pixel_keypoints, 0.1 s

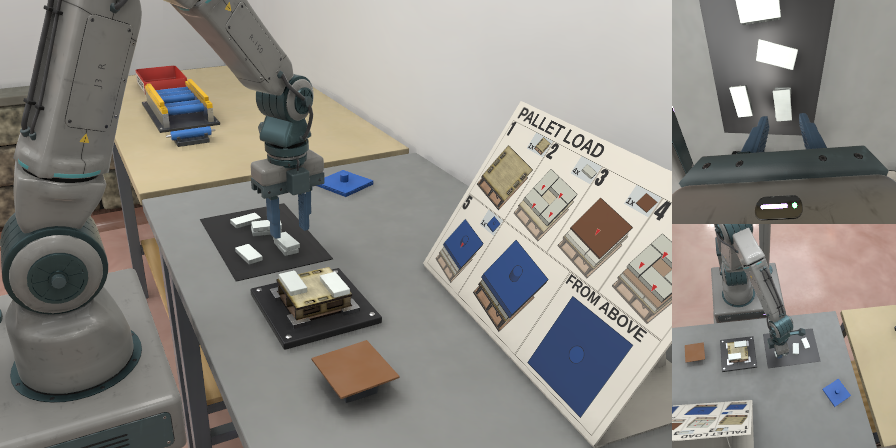R -78 3 1086, 0 88 47, 85 -25 47, 44. Base. Camera 552, 0 -89 -46

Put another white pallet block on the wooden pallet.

R451413505 B500500500
